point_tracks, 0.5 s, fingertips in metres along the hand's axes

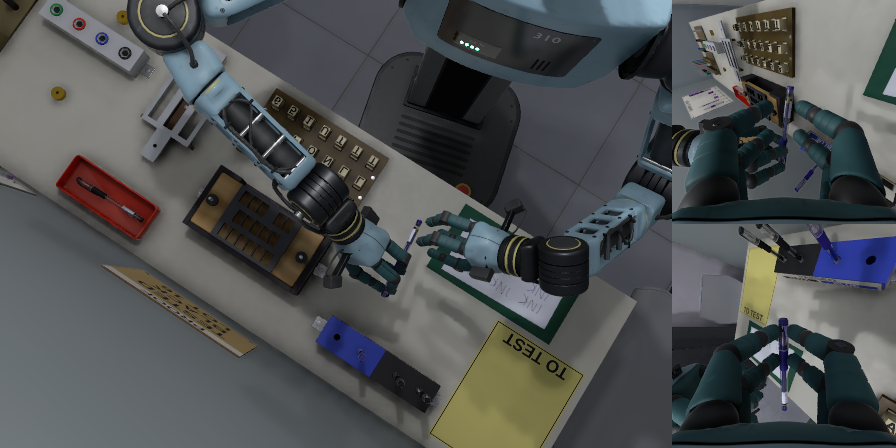R 87 87 1013, 51 58 63, -74 -8 67, 4, tips 19 -11 130, 19 10 131, -19 10 130, -19 -11 130. L 160 23 1014, -70 -16 70, 55 50 67, 21, tips 19 19 131, 19 -19 131, -19 -18 131, -19 19 131. Base. Camera 1186, -1 -11 -99
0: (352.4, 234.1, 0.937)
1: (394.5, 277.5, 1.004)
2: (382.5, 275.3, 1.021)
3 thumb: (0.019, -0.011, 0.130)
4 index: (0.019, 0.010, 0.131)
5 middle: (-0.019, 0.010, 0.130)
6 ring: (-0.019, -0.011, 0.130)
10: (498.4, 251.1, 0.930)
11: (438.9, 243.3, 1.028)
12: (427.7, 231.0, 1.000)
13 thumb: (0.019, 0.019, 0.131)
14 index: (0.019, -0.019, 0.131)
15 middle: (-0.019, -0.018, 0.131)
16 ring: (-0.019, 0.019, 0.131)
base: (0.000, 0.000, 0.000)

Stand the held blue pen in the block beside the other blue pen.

0: (331.6, 266.1, 0.935)
1: (352.2, 333.3, 0.976)
2: (339.9, 334.0, 0.981)
3 thumb: (0.019, 0.001, 0.126)
4 index: (0.019, -0.008, 0.121)
5 middle: (-0.019, -0.007, 0.122)
6 ring: (-0.019, 0.006, 0.122)
10: (500.0, 251.6, 0.929)
11: (440.4, 243.6, 1.026)
12: (429.1, 231.1, 0.998)
14 index: (0.019, -0.018, 0.131)
15 middle: (-0.019, -0.019, 0.131)
